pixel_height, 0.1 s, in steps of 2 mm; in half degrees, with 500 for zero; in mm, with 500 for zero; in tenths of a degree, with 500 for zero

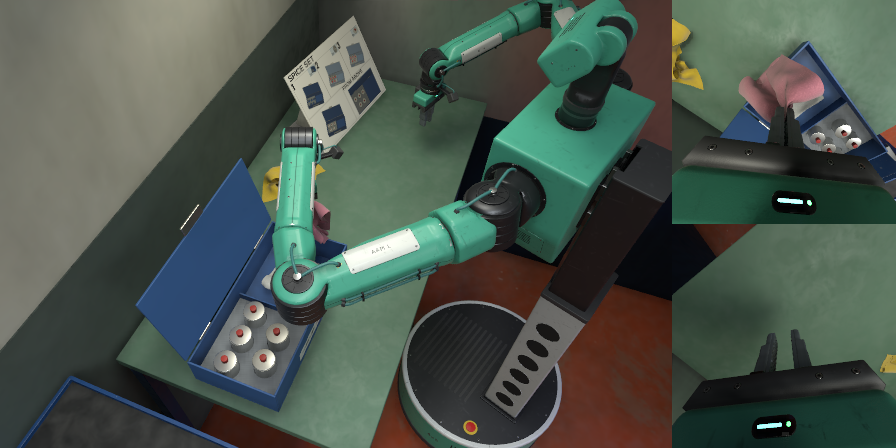R 281 1138 1328, 0 100 -1, -67 0 -75, 20. L -86 1026 878, 0 100 -1, 26 -1 -97, 2. Base. Camera 2135, -1 78 62, 100 1 0

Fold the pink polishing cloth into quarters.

R425119499500500500500 L299212552500516500498 B500500500
